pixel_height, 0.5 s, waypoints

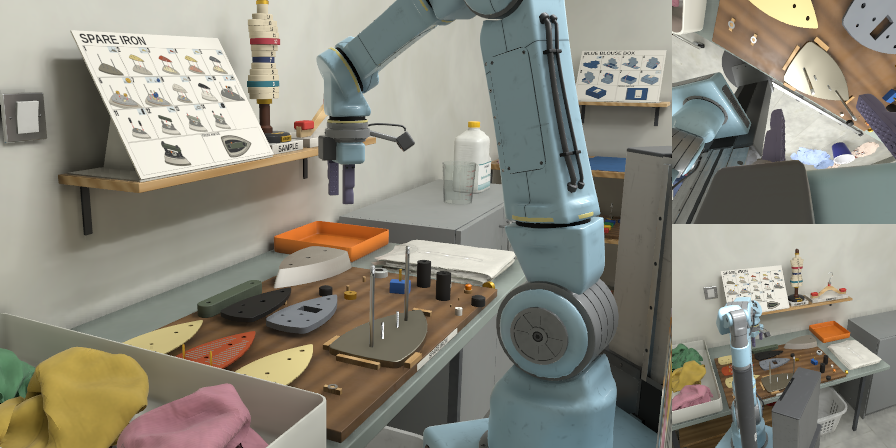R 18 200 1097, 0 100 0, -28 0 96, 72. Base. Camera 513, 0 22 98, 100 0 0

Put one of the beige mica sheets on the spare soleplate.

R346195313500500500500 B507507621
